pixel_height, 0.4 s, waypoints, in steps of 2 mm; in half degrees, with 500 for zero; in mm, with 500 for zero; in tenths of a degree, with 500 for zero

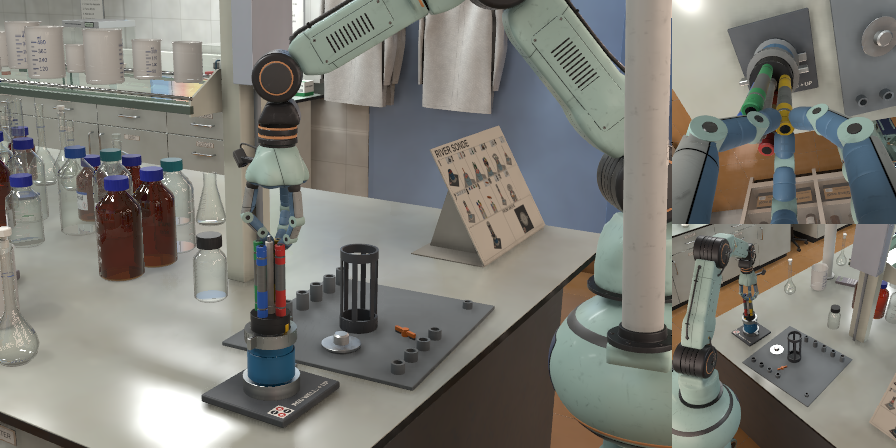R -89 387 1281, -2 100 0, 97 2 25, 9, tips 0 -11 144, 11 7 146, -11 7 146. Base. Camera 1446, 0 27 96, 100 -1 0

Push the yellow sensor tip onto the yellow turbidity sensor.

R276236531500500498491t500510495i484490490m515490491 B500500500
